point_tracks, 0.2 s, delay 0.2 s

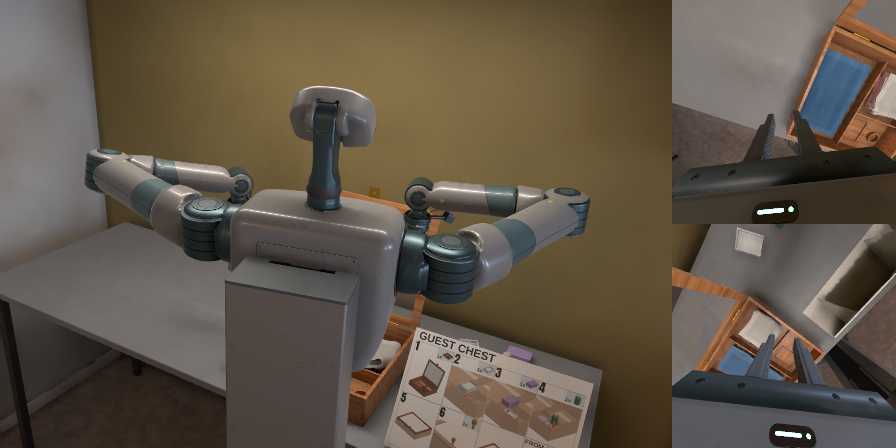R 195 163 1564, -6 92 38, 2 39 -92, 34. L -283 122 1711, -6 92 38, 100 5 4, 34. Base. Camera 1064, 6 -92 -39
0: (413.2, 243.2, 1.518)
1: (406.9, 279.2, 1.589)
2: (409.7, 289.0, 1.539)
10: (237.8, 227.0, 1.665)
11: (247.1, 265.2, 1.712)
12: (228.6, 264.3, 1.710)
base: (0.000, 0.000, 0.000)

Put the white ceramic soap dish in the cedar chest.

0: (413.1, 243.2, 1.517)
1: (406.9, 279.3, 1.588)
2: (409.6, 289.1, 1.538)
10: (237.7, 226.9, 1.665)
11: (247.0, 265.2, 1.712)
12: (228.5, 264.3, 1.710)
base: (0.006, -0.059, 0.010)
